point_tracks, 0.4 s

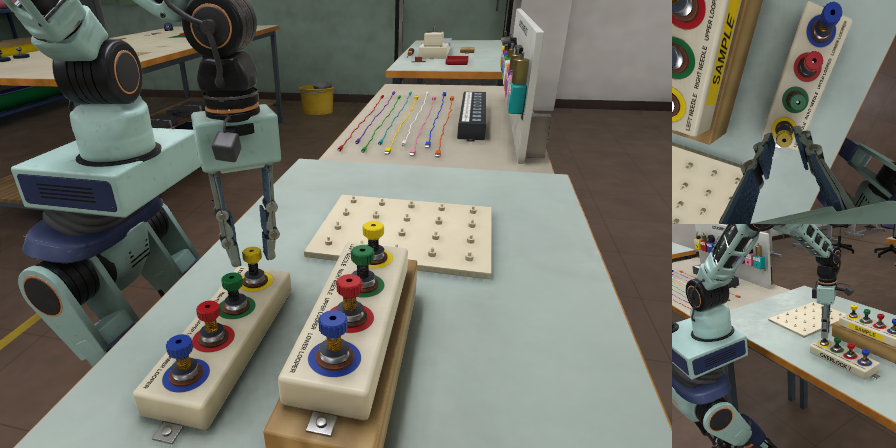R -116 30 657, 4 89 46, -94 18 -28, 34. Base. Camera 1277, -3 -89 -46
0: (238.8, 161.1, 0.602)
1: (269.5, 240.8, 0.665)
2: (229.9, 248.7, 0.649)
base: (0.000, 0.000, 0.000)

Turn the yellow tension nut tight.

0: (238.6, 161.8, 0.603)
1: (264.9, 242.9, 0.662)
2: (234.4, 247.6, 0.653)
